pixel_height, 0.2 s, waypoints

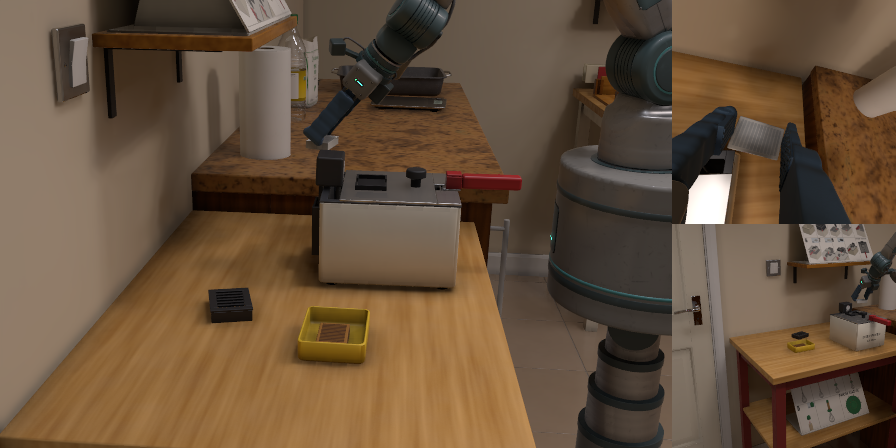R -15 270 1379, -58 77 26, 30 -10 95, 57. Camera 473, 1 31 95, 100 -2 0

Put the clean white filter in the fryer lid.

R347113229500499499490
